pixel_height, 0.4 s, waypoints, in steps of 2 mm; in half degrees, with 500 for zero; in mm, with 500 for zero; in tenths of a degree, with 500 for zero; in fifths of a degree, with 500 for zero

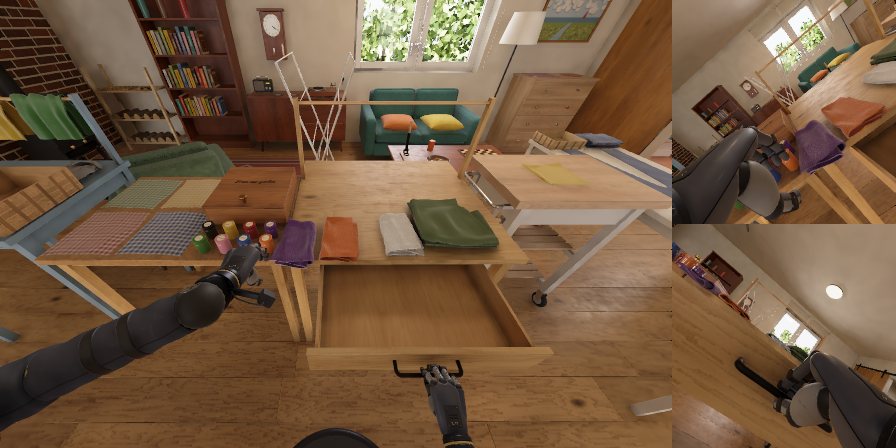R 248 719 187, 1 66 75, -1 -75 66, 0, tips 15 40 124, 22 53 126, 4 53 125, -13 56 122, -27 54 109. L -198 483 366, 4 91 42, -6 42 -90, 42, tips 15 -18 124, 21 -75 126, 4 -75 125, -13 -76 122, -28 -78 109. Base. Head 0 41. Camera 1437, 0 66 75, 100 0 0

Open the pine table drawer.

R428385359499500501500t505535481i497477489m500492495r501496498l500497499 L261267476500500500499t500500500i501499499m500500500r500500500 B500500501
